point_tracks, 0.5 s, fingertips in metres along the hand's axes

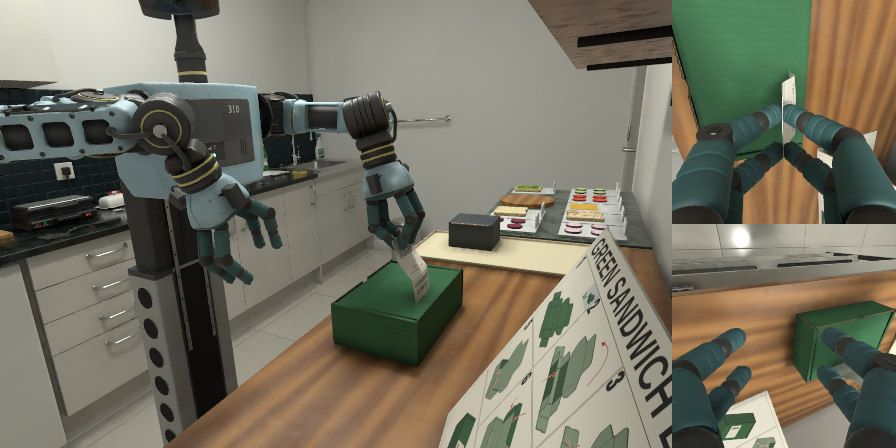R -125 49 614, 39 79 48, 45 -62 65, 60, tips 19 -38 131, 19 38 131, -19 37 131, -19 -38 131. L 116 27 714, 29 95 9, 79 -19 -59, 0, tips 19 5 130, 19 -7 130, -19 -6 130, -19 6 130. Base. Camera 1247, -6 -97 -25
0: (208.0, 189.7, 0.556)
1: (235.0, 274.9, 0.588)
2: (266.0, 239.0, 0.640)
3 thumb: (0.019, -0.038, 0.131)
4 index: (0.019, 0.038, 0.131)
5 middle: (-0.019, 0.037, 0.131)
6 ring: (-0.019, -0.038, 0.131)
10: (382.3, 172.1, 0.704)
11: (407.1, 237.8, 0.708)
12: (396.9, 239.7, 0.720)
13 thumb: (0.019, 0.005, 0.130)
14 index: (0.019, -0.007, 0.130)
15 middle: (-0.019, -0.006, 0.130)
16 ring: (-0.019, 0.006, 0.130)
base: (0.000, 0.000, 0.000)

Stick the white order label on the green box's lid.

0: (208.1, 189.6, 0.556)
1: (235.0, 274.9, 0.588)
2: (266.1, 239.0, 0.640)
3 thumb: (0.019, -0.039, 0.131)
5 middle: (-0.019, 0.038, 0.132)
10: (363.6, 201.8, 0.739)
11: (387.3, 264.3, 0.744)
12: (377.9, 265.7, 0.755)
13 thumb: (0.019, -0.005, 0.126)
14 index: (0.019, 0.008, 0.124)
15 middle: (-0.019, 0.008, 0.123)
16 ring: (-0.019, -0.008, 0.123)
